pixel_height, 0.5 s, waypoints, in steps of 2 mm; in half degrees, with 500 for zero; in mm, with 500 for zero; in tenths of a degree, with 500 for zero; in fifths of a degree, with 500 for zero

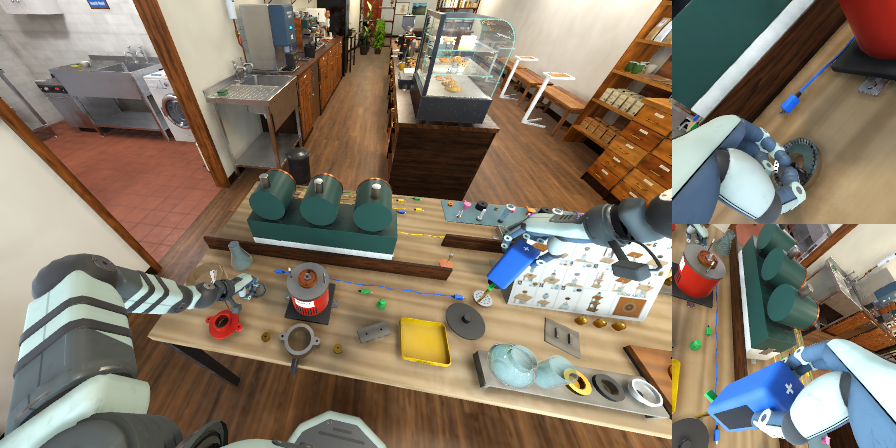R 367 362 276, 1 100 1, -58 0 82, 35, tips 13 16 104, 20 64 105, 6 64 105, -8 32 49. L -293 745 401, 19 98 5, -30 11 -95, 0, tips 15 -31 90, 15 -47 91, 5 -36 58, -8 -34 52. Base. Head 10 45. Camera 1563, 0 71 71, 100 0 0

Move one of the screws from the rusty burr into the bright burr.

R521253601500500500485t504540483i498478494m499479492r500500500 L253291408t500498499i500501499m500500501r500500500 B500500500
